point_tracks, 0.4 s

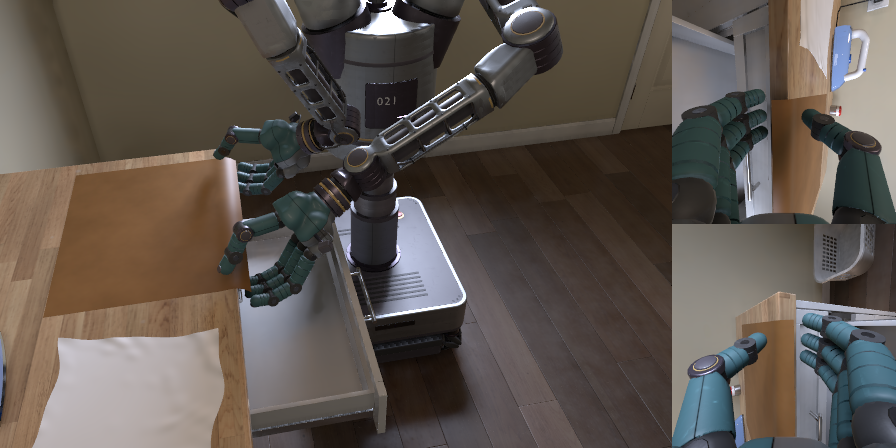R -273 -158 1659, -84 23 49, 51 61 61, 59, tips 0 -45 232, 37 43 235, 0 43 235, -37 43 234. L -197 111 1326, -75 66 -3, -51 -60 -61, 61, tips 0 46 232, 37 -43 235, 0 -43 235, -37 -43 235. Camera 1831, -2 -77 -63
0: (268.0, 150.8, 1.600)
1: (223.0, 153.4, 1.635)
2: (241.2, 173.3, 1.683)
3: (0.000, -0.045, 0.232)
4: (0.037, 0.043, 0.235)
5: (0.000, 0.043, 0.235)
6: (-0.037, 0.043, 0.234)
10: (284.6, 237.9, 1.330)
11: (230.7, 264.7, 1.301)
12: (253.6, 285.7, 1.351)
13: (0.000, 0.046, 0.232)
14: (0.037, -0.043, 0.235)
15: (0.000, -0.043, 0.235)
16: (-0.037, -0.043, 0.235)

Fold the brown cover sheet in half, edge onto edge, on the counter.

0: (267.9, 147.2, 1.595)
1: (224.5, 151.9, 1.633)
2: (239.3, 168.1, 1.672)
3: (0.000, -0.037, 0.232)
4: (0.037, 0.034, 0.235)
5: (0.000, 0.034, 0.235)
6: (-0.037, 0.035, 0.234)
10: (284.3, 234.3, 1.323)
11: (231.9, 262.8, 1.298)
12: (251.4, 280.8, 1.340)
13: (0.000, 0.039, 0.232)
14: (0.037, -0.036, 0.235)
15: (0.000, -0.036, 0.235)
16: (-0.037, -0.036, 0.235)
